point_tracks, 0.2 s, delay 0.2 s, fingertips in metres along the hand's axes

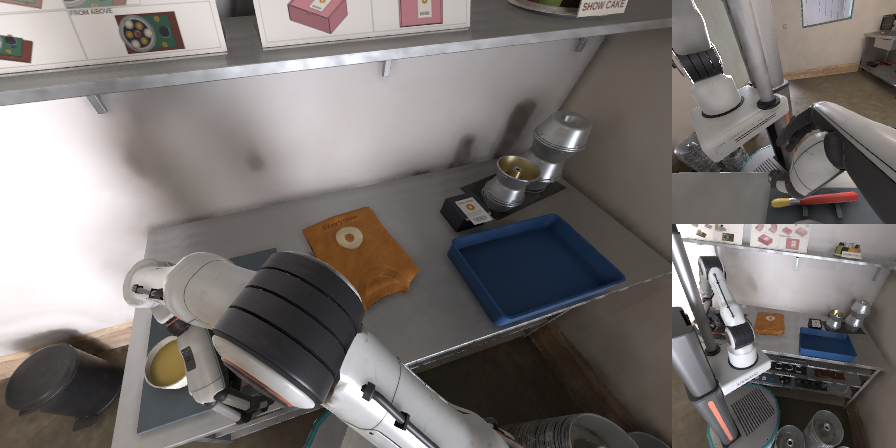R -138 315 570, 68 43 59, 7 77 -64, 47, tips 21 33 176, 34 101 178, 9 100 178, -14 57 94, -30 55 85. Base. Head 26 50. Camera 1645, 0 -64 -77
0: (214.5, 367.5, 0.500)
1: (270.1, 357.1, 0.592)
2: (267.3, 393.1, 0.549)
3 thumb: (0.021, 0.033, 0.176)
4 index: (0.034, 0.101, 0.178)
5 middle: (0.009, 0.100, 0.178)
6 ring: (-0.014, 0.057, 0.094)
7 little: (-0.030, 0.055, 0.085)
base: (0.000, 0.000, 0.000)
head: (0.455, 0.873)

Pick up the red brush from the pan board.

0: (191.0, 389.0, 0.525)
1: (243.8, 374.8, 0.625)
2: (246.4, 406.9, 0.577)
5 middle: (0.009, 0.100, 0.177)
6 ring: (-0.014, 0.057, 0.093)
